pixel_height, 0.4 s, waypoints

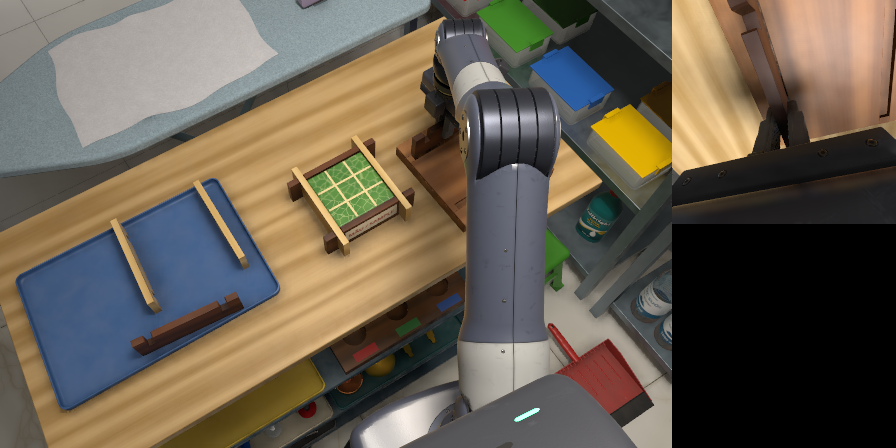R 154 939 694, -1 100 1, 54 2 -84, 12. Base. Camera 1009, -5 88 47, 100 5 0

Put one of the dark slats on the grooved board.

R446128062516499507488 B500500500
